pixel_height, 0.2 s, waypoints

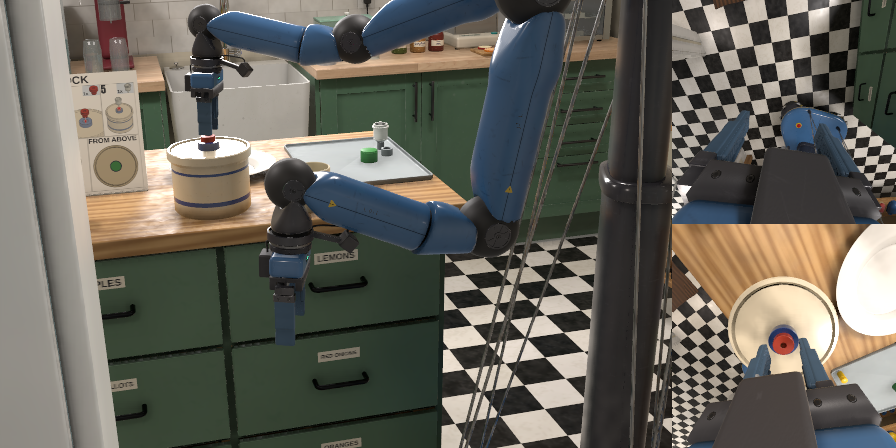R -289 451 1845, -5 100 0, 11 0 99, 43. L -86 606 1205, -4 100 -1, 10 1 99, 94. Base. Camera 638, -1 35 94, 100 3 0

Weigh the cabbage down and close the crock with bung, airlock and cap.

R215116205500505500517 L290321032 B500500500
